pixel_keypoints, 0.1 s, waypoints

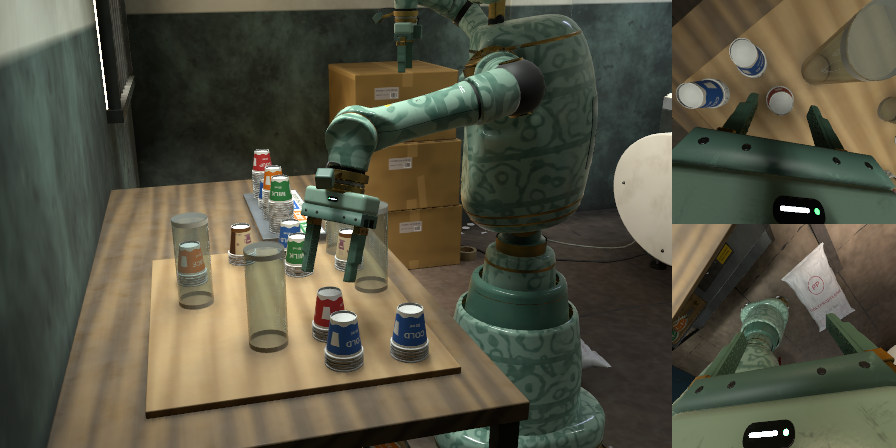R 197 -450 1958, 2 95 31, 26 -31 92, 110. L -11 69 1053, -18 98 3, -82 -17 55, 69. Base. Camera 519, -2 -95 -31

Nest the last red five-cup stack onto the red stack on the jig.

R568198500 L507457499470563498518580499 B500500500
